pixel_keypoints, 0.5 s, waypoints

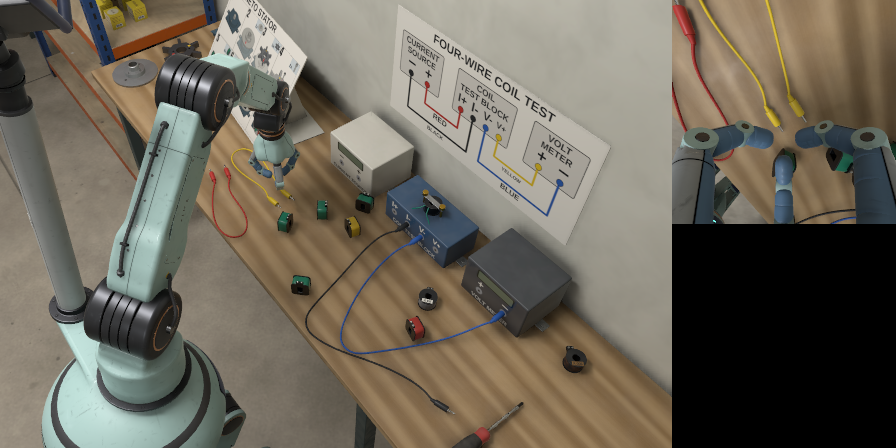R -142 -110 1510, 1 63 77, 95 23 -19, 25, tips 0 -20 132, 18 10 132, -18 10 133. Base. Camera 1173, 0 -64 -77

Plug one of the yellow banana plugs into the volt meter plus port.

R438380529433430528450436528t500500500i500500500m500500500 B500500500
